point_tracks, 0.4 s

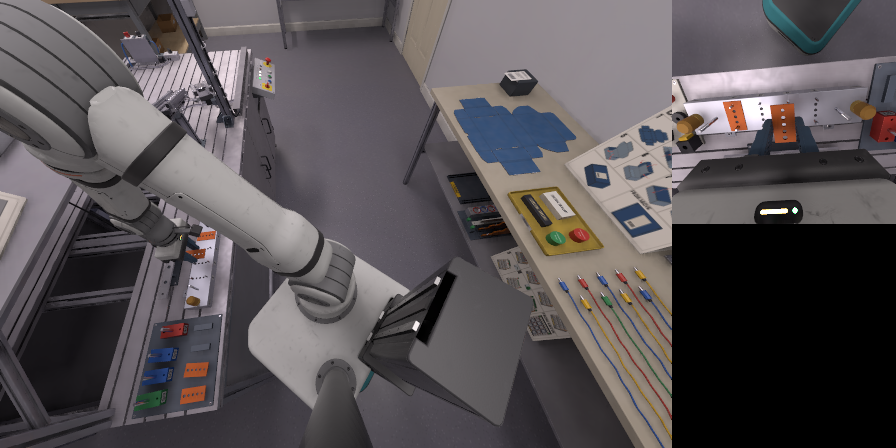R -440 91 691, 0 49 87, 14 86 -49, 31. Base. Camera 734, 0 -49 -87
0: (166.9, 235.4, 0.587)
1: (193.8, 245.0, 0.704)
2: (191.0, 260.3, 0.679)
base: (0.000, 0.000, 0.000)

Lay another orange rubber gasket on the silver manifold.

0: (174.5, 226.7, 0.627)
1: (198.1, 241.2, 0.736)
2: (197.1, 246.7, 0.727)
